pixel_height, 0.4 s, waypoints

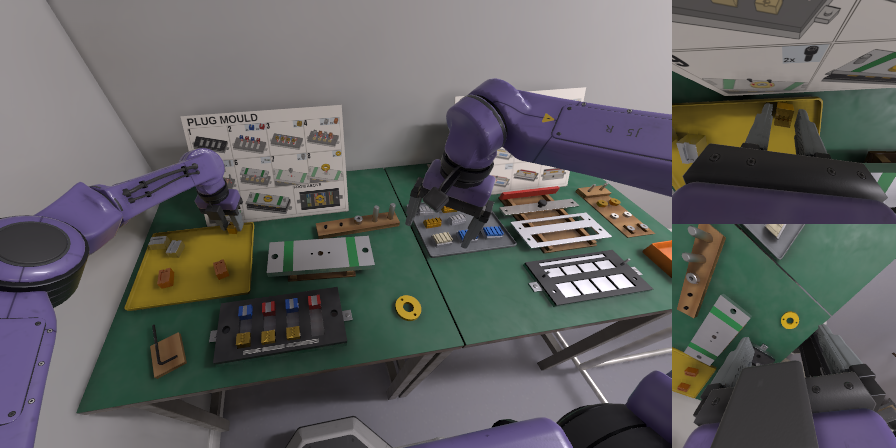R 189 376 328, 0 100 0, 86 0 -51, 94. L -292 565 504, 1 100 9, 100 0 -7, 33. Base. Camera 596, 0 74 67, 100 0 0

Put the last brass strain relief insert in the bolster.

R437226221 L231224031500499500467 B500500500
